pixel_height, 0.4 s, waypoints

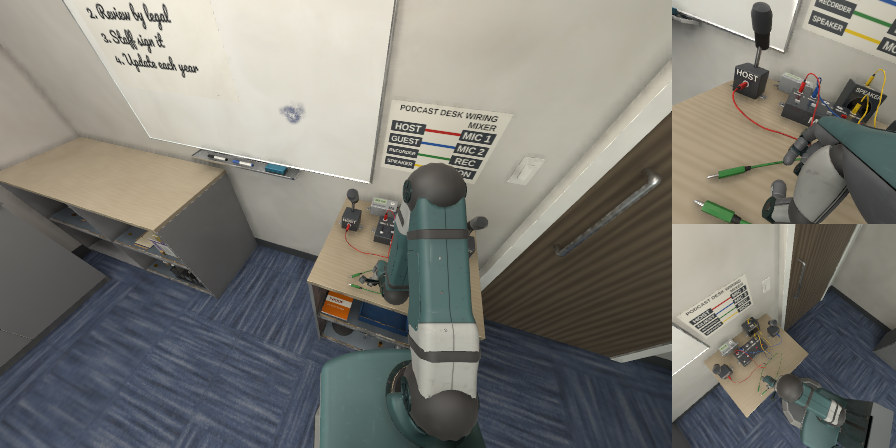R 140 787 443, -32 92 21, 43 -5 90, 12, tips 17 27 106, 18 66 108, 6 43 74. Base. Camera 844, 0 74 68, 100 0 0

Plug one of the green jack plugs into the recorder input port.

R370277054498503503500t500500500i500500500m500500499 B500500500
